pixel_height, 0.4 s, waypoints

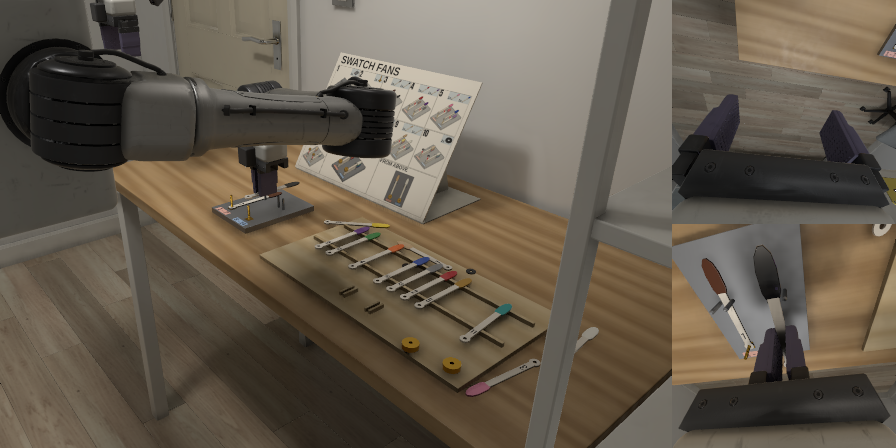R -140 466 1119, 0 100 0, 64 0 -77, 9. L -461 234 1339, 0 100 0, 63 0 -78, 94. Base. Camera 538, 0 44 90, 100 0 0

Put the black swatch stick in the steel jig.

R264194056500499500491 L121047304 B500500500
